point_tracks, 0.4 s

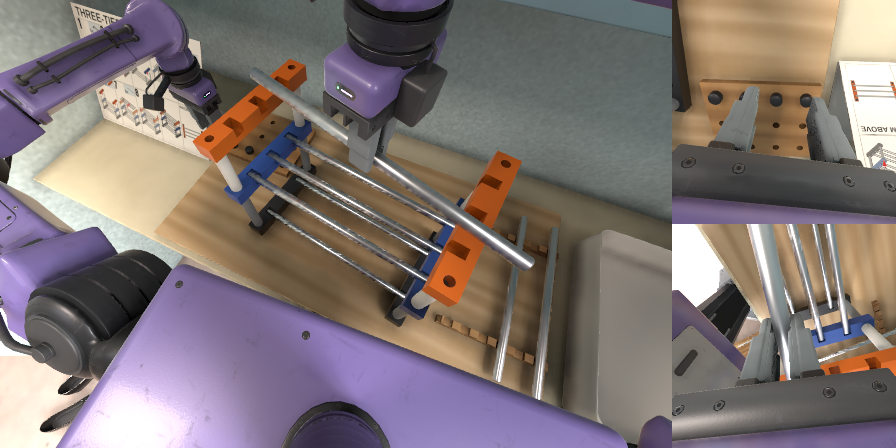R 37 -83 304, -2 42 91, 67 -67 32, 15. L -291 -229 623, 0 44 90, -83 -50 24, 49. Base. Head 20 64. Camera 633, 0 -44 -90
0: (388.0, 42.8, 0.195)
1: (357.3, 160.2, 0.298)
2: (376.5, 142.6, 0.310)
10: (185.6, 78.5, 0.515)
11: (201.2, 120.1, 0.631)
12: (222.1, 131.9, 0.614)
base: (0.000, 0.000, 0.000)
head: (0.349, 1.115)

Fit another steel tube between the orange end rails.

0: (331.0, 86.1, 0.238)
1: (324.8, 172.6, 0.343)
2: (333.5, 162.4, 0.351)
10: (185.7, 78.5, 0.515)
11: (201.2, 120.1, 0.631)
12: (222.2, 132.0, 0.614)
